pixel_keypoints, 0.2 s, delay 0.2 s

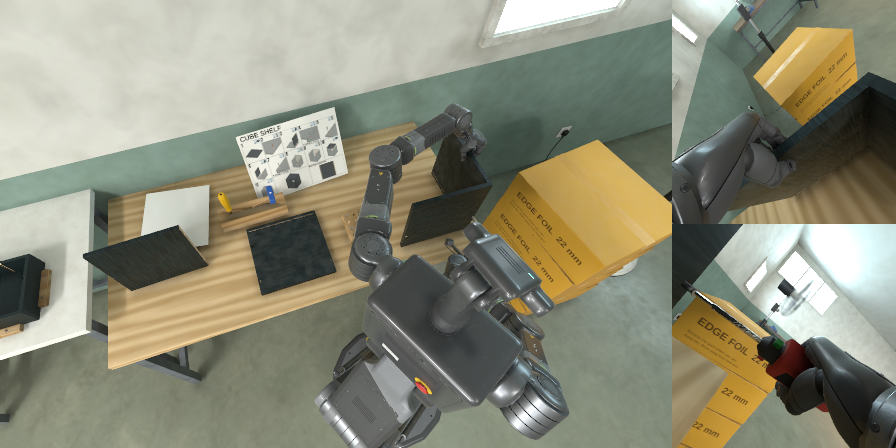R 616 114 1335, 68 19 71, 65 -60 -47, 0, tips 15 37 119, 20 51 122, 5 44 119, -12 47 119, -28 66 109. L 489 -247 1311, -4 52 85, -98 15 -14, 8, tips 16 -31 124, 22 -55 126, 6 -54 125, -12 -53 121, -27 -52 108. Base. Camera 2033, -2 -51 -86

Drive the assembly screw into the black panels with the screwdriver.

R649537499658545499663541499t501529487i499481490m500499499r500499500l500499500 L642367504627403504631402503t509453472i497523489m499516491r500506498l499500500 B500500500
